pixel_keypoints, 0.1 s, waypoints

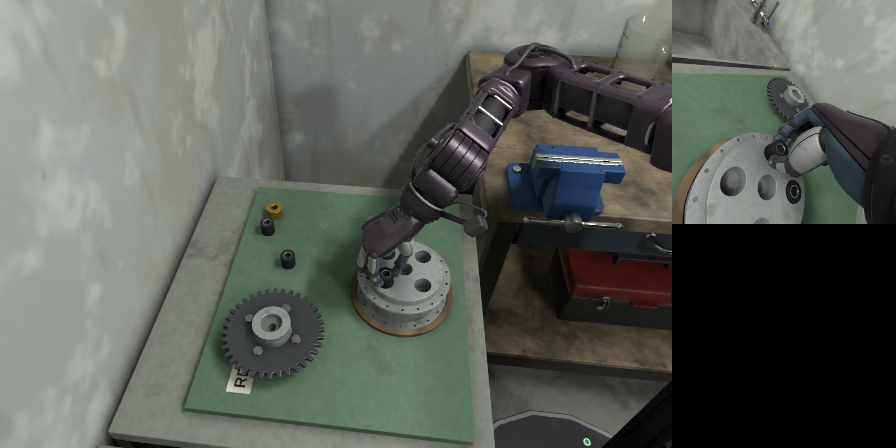R 74 75 745, 2 70 71, -94 25 -23, 16, tips 12 23 104, 21 51 106, 5 52 105, -8 36 47, -18 35 42. Base. Camera 693, -1 -69 -73

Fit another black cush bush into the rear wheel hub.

R553494508555574505542580510t503523492i497487495m500490496r500500500l501499502 B500500500
